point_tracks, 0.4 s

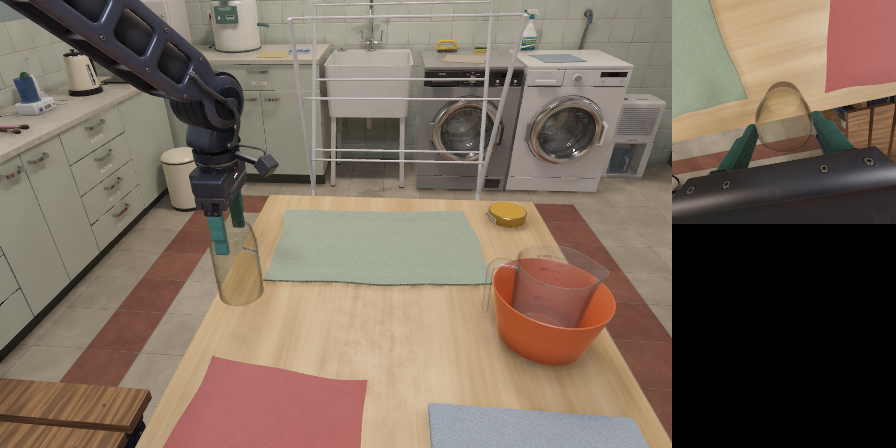R -177 16 744, 3 86 50, -11 50 -86, 75. Camera 560, -3 -86 -50
0: (218.0, 165.8, 0.684)
1: (238.0, 218.2, 0.785)
2: (219.9, 248.1, 0.704)

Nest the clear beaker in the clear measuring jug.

0: (227.8, 97.8, 0.627)
1: (247.2, 165.0, 0.724)
2: (230.7, 187.9, 0.651)
